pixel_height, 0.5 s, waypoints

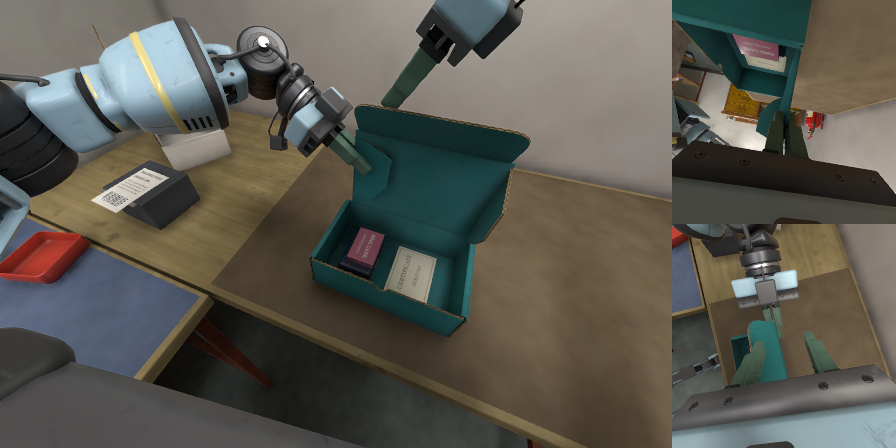R 81 114 328, -40 85 34, 45 -14 88, 54. L 47 233 336, 74 56 -37, 46 -1 89, 5. Base. Head 13 48. Camera 396, 0 75 66, 100 0 0

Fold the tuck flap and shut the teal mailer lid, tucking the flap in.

R388131234486500507504 L364163162499498502496 B499500500 E500500
